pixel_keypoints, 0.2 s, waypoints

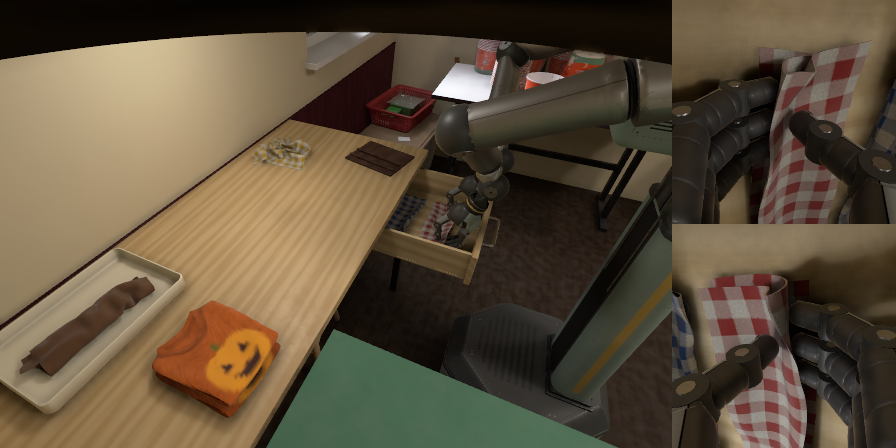R 403 -53 1268, -34 57 75, 84 54 -3, 7, tips 0 -13 144, 23 12 146, 0 12 146, -23 12 146. L 328 46 1147, -38 62 69, -82 -57 6, 8, tips 0 13 144, 23 -12 146, 0 -13 146, -23 -12 146. Base. Camera 1446, 1 -77 -64

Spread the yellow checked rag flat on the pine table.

R638440500612471500622480499t500496501i500503500m500503500r500503500 L629483499601516499611527498t500504501i500496501m500497500r500497501 B500500500
